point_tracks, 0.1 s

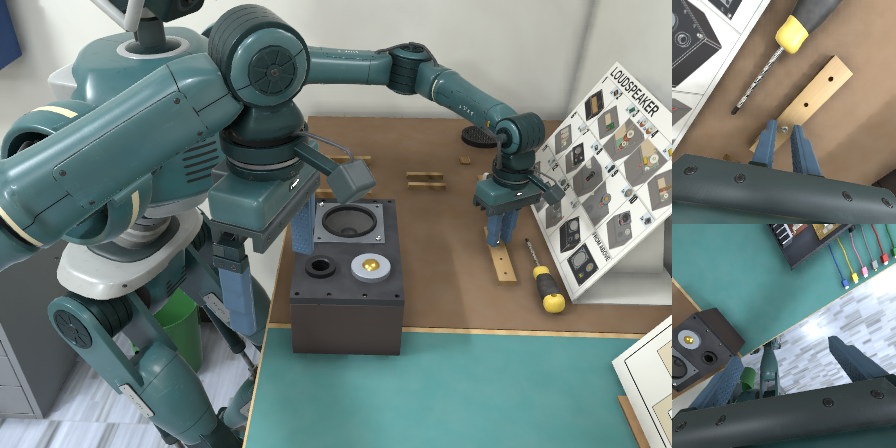R -56 49 539, 0 82 57, -38 53 -76, 110. L 298 24 1062, 0 82 57, -91 24 -35, 20. Base. Camera 656, 0 -82 -57
0: (265.6, 162.5, 0.470)
1: (303.7, 237.6, 0.588)
2: (239.1, 322.4, 0.490)
10: (509.6, 179.5, 0.993)
11: (489.5, 238.9, 1.055)
12: (507.0, 233.5, 1.069)
base: (0.000, 0.000, 0.000)

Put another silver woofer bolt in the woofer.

0: (265.2, 161.5, 0.470)
1: (303.4, 236.9, 0.588)
2: (238.7, 321.5, 0.490)
10: (508.3, 180.8, 0.996)
11: (488.8, 240.1, 1.057)
12: (506.4, 234.7, 1.071)
